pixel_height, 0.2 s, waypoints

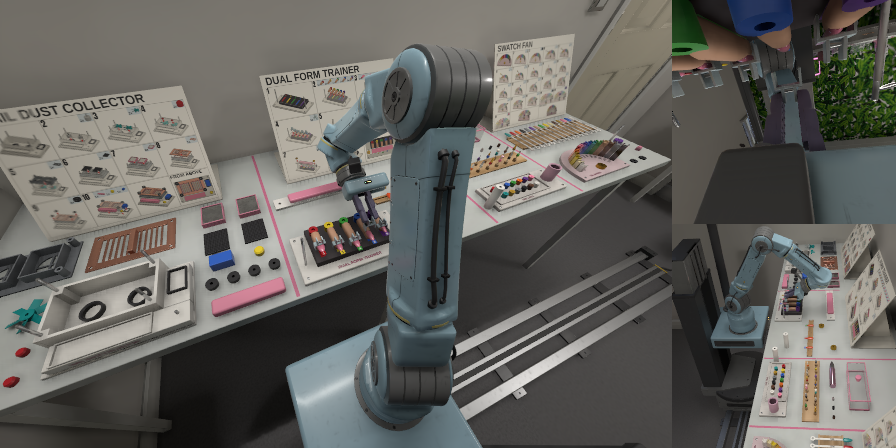R 68 404 382, 33 44 -83, 93 1 37, 14. Base. Camera 501, 0 75 66, 100 0 0

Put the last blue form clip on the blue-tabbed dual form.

R366218090498499499490 B500500500
